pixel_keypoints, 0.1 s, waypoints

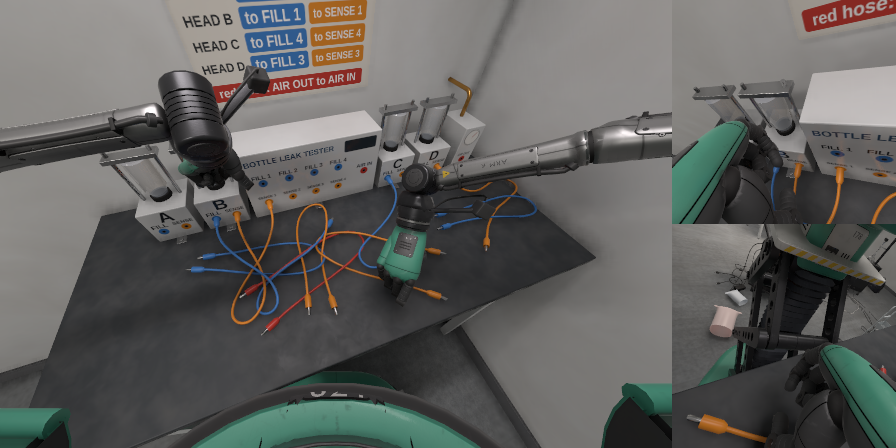R 148 134 474, 17 71 68, -50 66 -56, 14, tips 17 27 106, 17 67 108, 6 44 74, -10 40 66, -21 39 60. L -193 -84 454, 16 44 89, 82 44 -36, 14, tips 17 -27 107, 17 -67 108, 6 -44 74, -10 -40 66, -21 -39 59. Base. Head 0 47. Camera 1348, 0 -63 -78

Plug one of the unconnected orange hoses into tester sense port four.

R583536564591577546588600539t500500500i500500500m499500499r500500499l500500500 L360363502408441499395429503t500501500i500500500m500500500r500500500l500500500 B500500499 E498497
